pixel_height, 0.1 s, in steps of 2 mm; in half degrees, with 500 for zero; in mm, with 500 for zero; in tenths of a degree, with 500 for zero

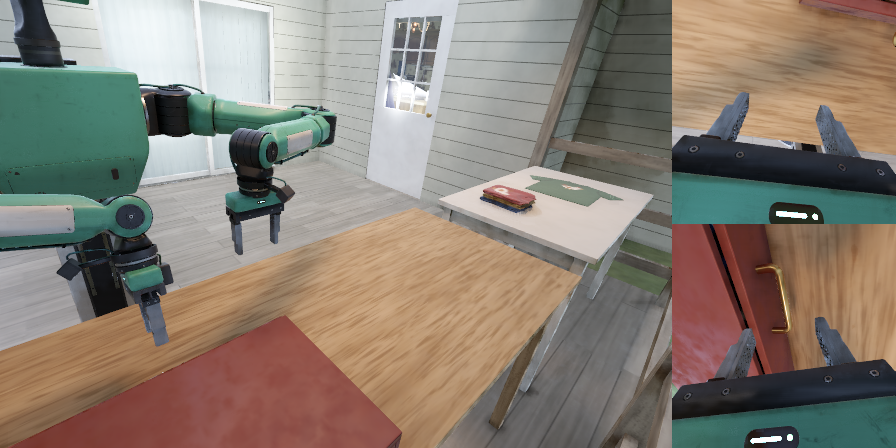R -289 450 444, 22 94 -27, -61 34 71, 67. L -148 368 635, -1 100 0, -76 0 -65, 75. Base. Camera 1391, 3 44 90, 100 -7 0

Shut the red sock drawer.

R148301496500500500514 L256242512500500500500 B500500500
